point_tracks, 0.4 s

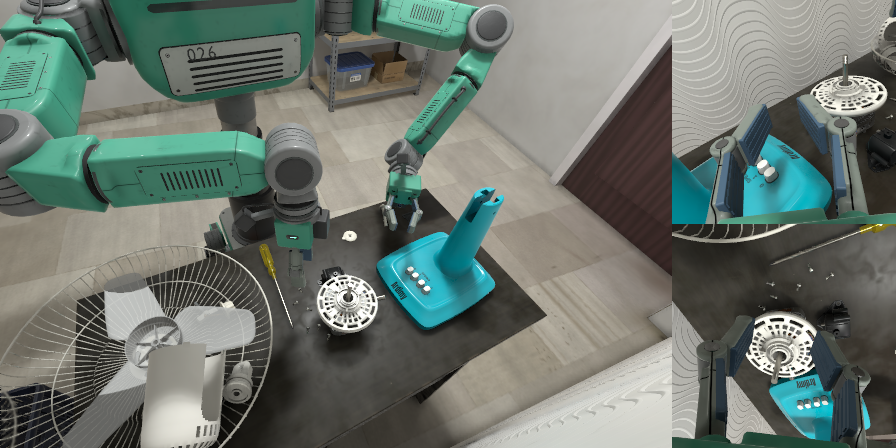R -59 76 563, -1 74 67, 14 -66 74, 49. L 140 2 672, -14 77 -62, -99 -15 4, 25. Base. Camera 649, 6 -66 -75
0: (296.6, 214.3, 0.483)
1: (297.0, 281.7, 0.538)
2: (305.6, 252.1, 0.588)
10: (402.2, 184.0, 0.746)
11: (390.8, 222.1, 0.673)
12: (412.1, 225.3, 0.671)
base: (0.000, 0.000, 0.000)

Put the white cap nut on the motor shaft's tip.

0: (263.1, 207.6, 0.498)
1: (282.3, 274.0, 0.548)
2: (266.5, 253.5, 0.591)
10: (402.3, 184.0, 0.747)
11: (390.9, 222.2, 0.673)
12: (412.2, 225.3, 0.672)
